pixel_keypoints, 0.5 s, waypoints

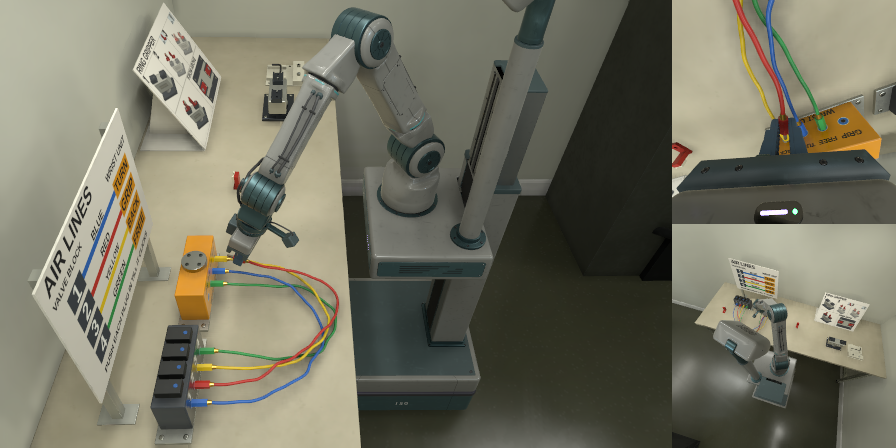R -213 73 1169, -33 59 74, -31 67 -67, 12. Base. Camera 976, 4 -70 -71

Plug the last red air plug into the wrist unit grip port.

R413549466400596458399607464 B500500500
